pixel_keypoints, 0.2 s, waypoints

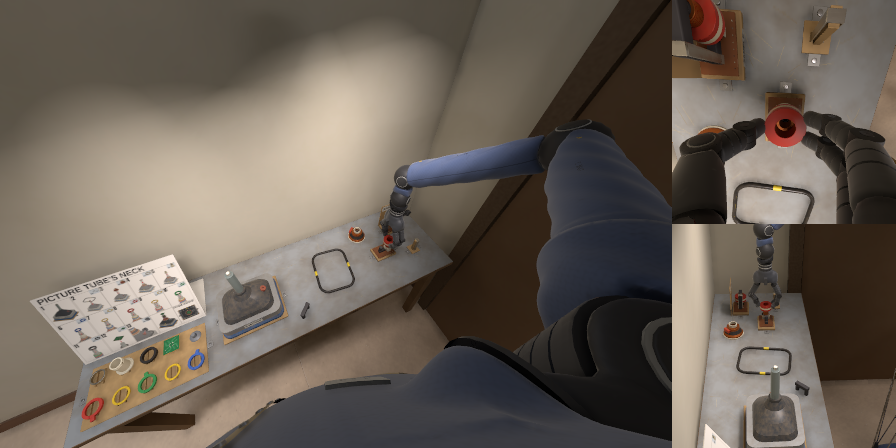R 261 70 1092, 2 67 75, 42 67 -61, 46, tips 0 -35 176, 15 34 178, -15 34 178. Base. Camera 971, 0 -66 -75

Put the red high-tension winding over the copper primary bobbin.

R556496504549515499555526508t500511498i500492498m500491498
